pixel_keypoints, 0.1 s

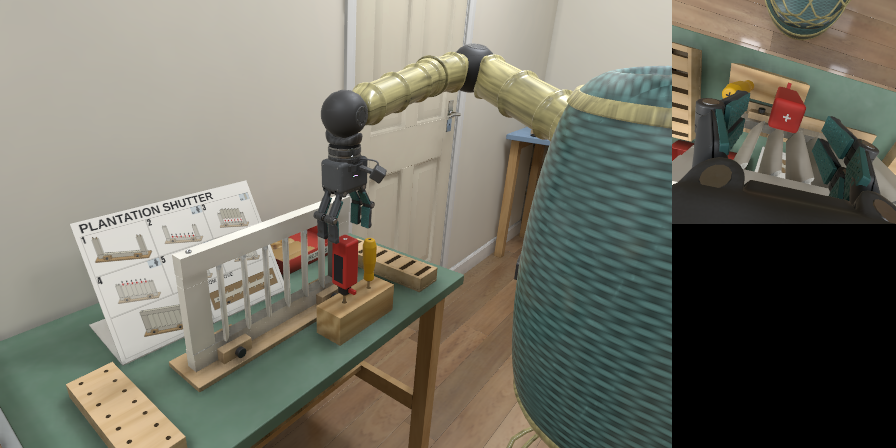R 19 7 945, 1 91 40, -69 30 -66, 86. Base. Camera 623, 0 -92 -39

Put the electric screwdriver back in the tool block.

R507387482527462488487487476 B500500500
